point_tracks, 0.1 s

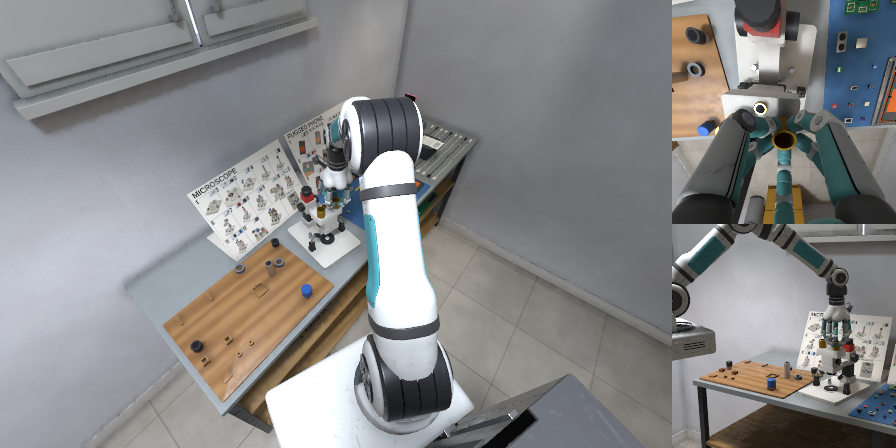R -1 -82 977, -3 65 76, 99 14 -9, 24, tips 0 -19 145, 19 -6 145, 12 16 145, -11 16 145, -19 -6 145. Base. Camera 904, 0 -66 -75
0: (335.7, 172.2, 0.886)
1: (328.5, 198.6, 0.979)
2: (340.9, 200.3, 0.975)
3: (0.000, -0.019, 0.145)
4: (0.019, -0.006, 0.145)
5: (0.012, 0.016, 0.145)
6: (-0.011, 0.016, 0.145)
7: (-0.019, -0.006, 0.145)
base: (0.000, 0.000, 0.000)

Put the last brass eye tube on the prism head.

0: (335.8, 172.3, 0.885)
1: (331.5, 197.7, 0.982)
2: (338.2, 201.2, 0.971)
3: (0.000, -0.007, 0.139)
4: (0.000, 0.003, 0.133)
5: (0.000, -0.001, 0.133)
6: (-0.001, -0.001, 0.133)
7: (0.001, 0.003, 0.133)
